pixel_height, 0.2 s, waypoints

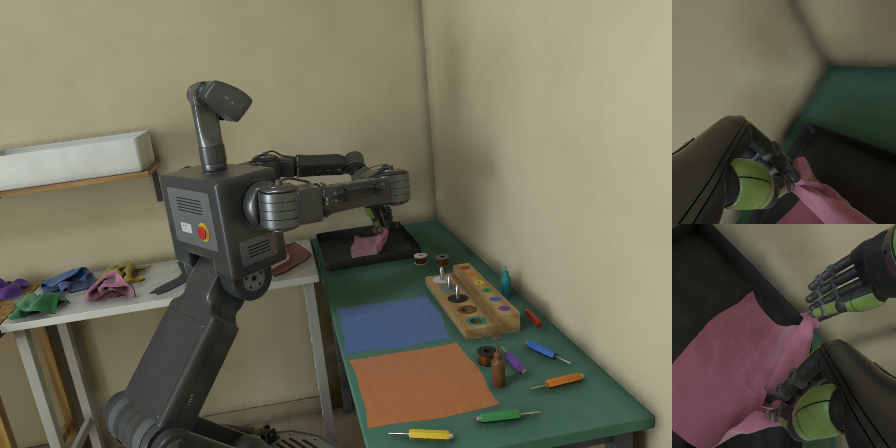R 76 568 1793, 23 97 -1, 4 0 100, 0, tips 14 39 124, 21 50 125, 5 51 127, -13 46 122, -28 49 109. L 79 544 1946, 2 100 3, -41 4 -91, 0, tips 12 -45 124, 22 -50 125, 3 -51 127, -13 -47 122, -28 -48 110. Base. Camera 663, -4 29 96, 99 12 0

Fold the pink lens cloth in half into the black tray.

R379228092500500500500t508541476i497476487m500486492r500500500l501501500 L376208118501501500500t509461476i497521489m502514492r500500500l500500500 B500500500
